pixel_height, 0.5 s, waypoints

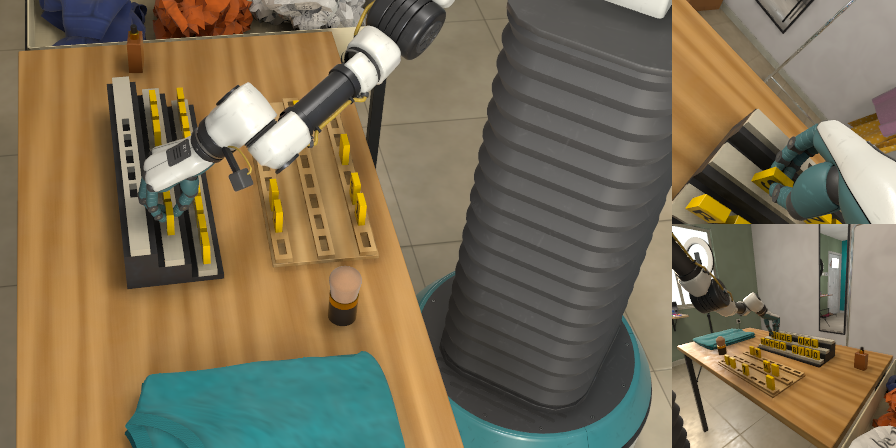R -183 1230 1232, -8 99 13, -97 -4 -23, 6, tips 15 37 124, 24 58 125, 7 58 125, -10 43 56, -22 41 51. Base. Camera 1322, 4 71 70, 100 -6 0

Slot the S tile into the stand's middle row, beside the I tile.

R169210091500500500505t500496500i500504500m500504500r500499500l501499500 B500500500
